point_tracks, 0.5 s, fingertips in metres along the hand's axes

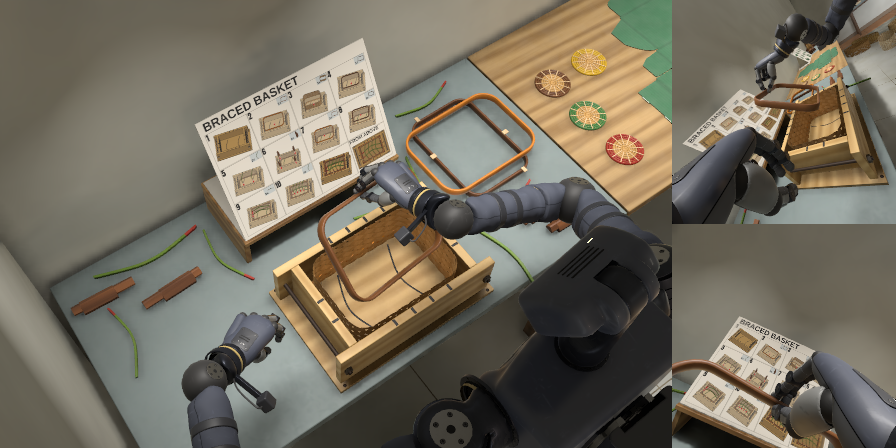R 54 -68 1596, -55 14 83, -43 -89 -14, 0, tips 15 36 124, 24 50 126, 7 51 125, -10 43 56, -20 38 54. L -123 223 1484, 15 26 95, -47 87 -17, 14, tips 15 -32 125, 24 -61 125, 7 -61 125, -10 -40 66, -22 -39 60. Base. Camera 2410, 0 -52 -86
0: (398.3, 178.3, 1.497)
1: (363.8, 193.6, 1.597)
2: (359.6, 184.7, 1.595)
3 thumb: (0.015, 0.036, 0.124)
4 index: (0.024, 0.050, 0.126)
5 middle: (0.007, 0.051, 0.125)
6 ring: (-0.010, 0.043, 0.056)
7 little: (-0.020, 0.038, 0.054)
10: (253.7, 334.1, 1.370)
11: (265.0, 350.4, 1.482)
12: (273.7, 334.2, 1.487)
13 thumb: (0.015, -0.032, 0.125)
14 index: (0.024, -0.061, 0.125)
15 middle: (0.007, -0.061, 0.125)
16 ring: (-0.010, -0.040, 0.066)
17 little: (-0.022, -0.039, 0.060)
base: (0.000, 0.000, 0.000)

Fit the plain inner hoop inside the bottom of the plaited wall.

0: (398.7, 190.1, 1.521)
1: (365.2, 204.0, 1.622)
2: (361.1, 195.2, 1.619)
3 thumb: (0.019, 0.068, 0.108)
4 index: (0.019, 0.034, 0.117)
5 middle: (0.005, 0.038, 0.116)
6 ring: (-0.011, 0.043, 0.055)
7 little: (-0.019, 0.038, 0.054)
10: (253.4, 334.3, 1.370)
11: (264.7, 350.7, 1.482)
12: (273.5, 334.2, 1.487)
14 index: (0.024, -0.062, 0.125)
15 middle: (0.006, -0.061, 0.125)
17 little: (-0.021, -0.039, 0.060)
